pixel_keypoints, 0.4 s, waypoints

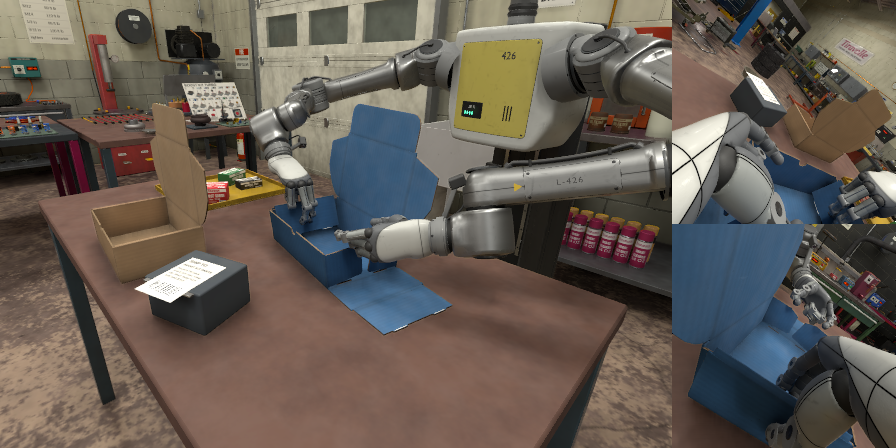R -80 -18 907, 7 95 30, 52 22 -83, 24, tips 15 28 134, 27 68 135, 8 68 135, -11 47 60. L 41 6 725, -52 -13 85, 83 -30 46, 43, tips 12 -10 131, 16 -92 132, 6 -47 80, -11 -43 71. Base. Camera 383, 1 -93 -38

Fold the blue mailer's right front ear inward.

R466411484463482495475492485t499494500i500510500m500510500r500498505 L562528505536504506506520504t500501502i500497502m500500500r500500500 B500500500
